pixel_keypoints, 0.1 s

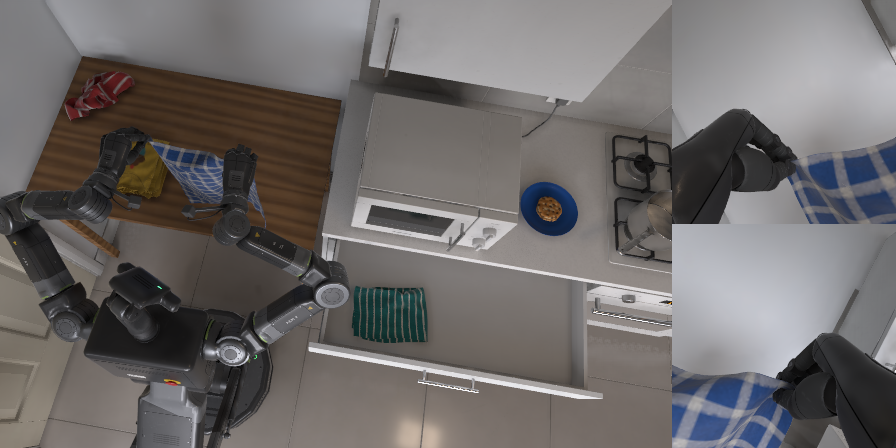R -257 -180 1241, -9 -51 85, 17 -85 -49, 0, tips 14 42 124, 21 51 126, 3 47 125, -13 47 122, -28 49 109. L -494 -217 1246, 27 -43 86, -10 87 47, 0, tips 16 -46 124, 22 -53 126, 7 -48 125, -12 -47 121, -28 -49 109. Base. Camera 2441, 5 -34 -94

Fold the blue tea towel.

R395424499399400499400389499t507537479i498477488m502489493r500500500l500500500 L277395498307377497307366497t504466480i496526488m498509494r500500500l500499500 B500500500
